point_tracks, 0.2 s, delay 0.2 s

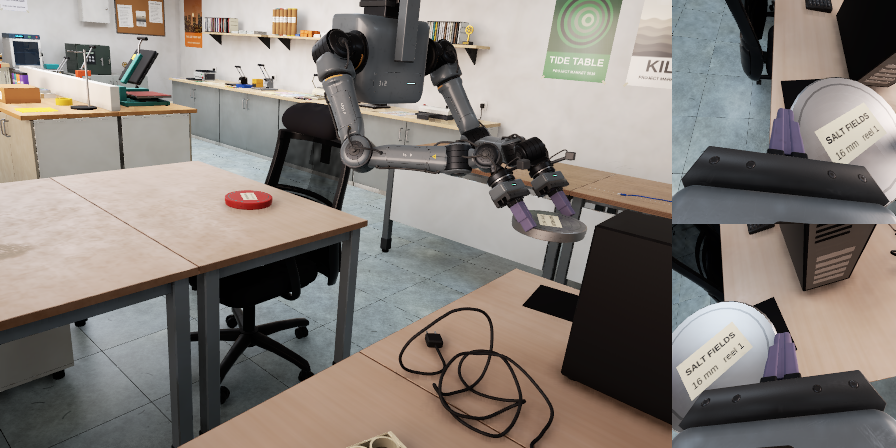R 491 3 1325, 42 86 -29, -77 17 -62, 0. L 645 -31 1447, 40 86 -31, -79 14 -60, 0. Base. Camera 607, 6 -95 -32
0: (503.8, 184.6, 1.360)
1: (530.0, 223.5, 1.331)
2: (525.8, 224.8, 1.319)
10: (544.6, 175.8, 1.484)
11: (565.2, 212.3, 1.441)
12: (568.9, 211.4, 1.453)
base: (0.000, 0.000, 0.000)

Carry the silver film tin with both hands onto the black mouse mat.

0: (502.7, 198.4, 1.378)
1: (529.6, 236.4, 1.351)
2: (525.5, 238.1, 1.338)
10: (540.0, 189.5, 1.492)
11: (559.7, 226.2, 1.446)
12: (563.6, 225.3, 1.458)
